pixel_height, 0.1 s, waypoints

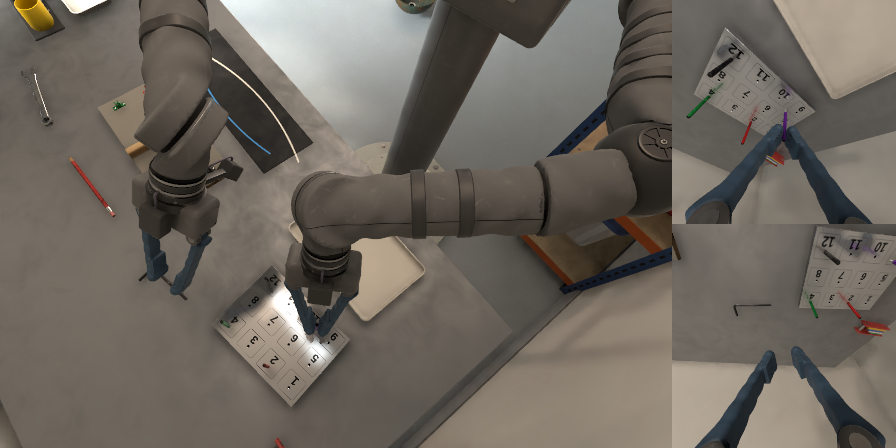R -213 585 142, -27 85 -46, 87 1 -49, 24. L 2 663 85, -5 91 -42, 99 0 -12, 4. Camera 760, 5 93 36, 100 -5 0

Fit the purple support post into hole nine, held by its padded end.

R169275175500501500500 L329336091500500500496
